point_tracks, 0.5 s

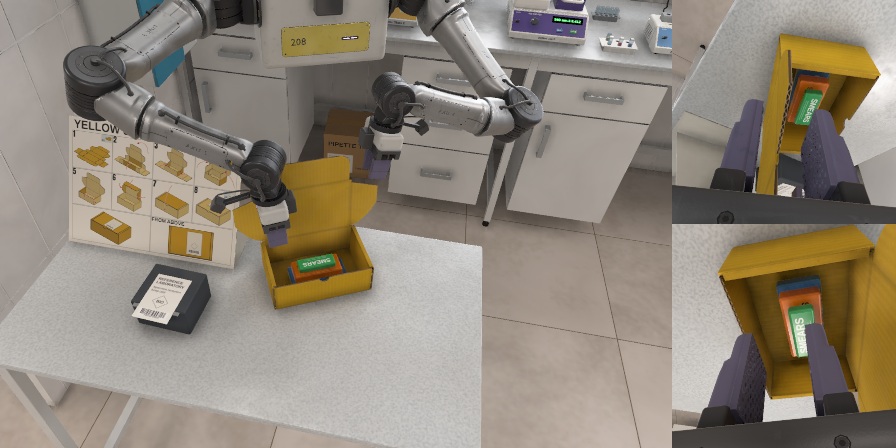R -123 20 1088, 5 72 69, -29 -65 70, 30. L 85 -122 1171, -17 79 58, 29 61 -74, 30. Base. Camera 1758, 2 -73 -69
0: (266.7, 187.6, 1.005)
1: (277.4, 240.9, 1.070)
2: (272.3, 224.6, 1.106)
10: (386.1, 118.0, 1.101)
11: (377.7, 173.6, 1.152)
12: (369.9, 161.6, 1.189)
base: (0.000, 0.000, 0.000)

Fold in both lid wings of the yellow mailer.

0: (218.4, 153.6, 0.996)
1: (238.0, 208.5, 1.060)
2: (234.0, 193.6, 1.096)
10: (386.3, 117.8, 1.100)
11: (377.9, 173.4, 1.152)
12: (370.1, 161.5, 1.189)
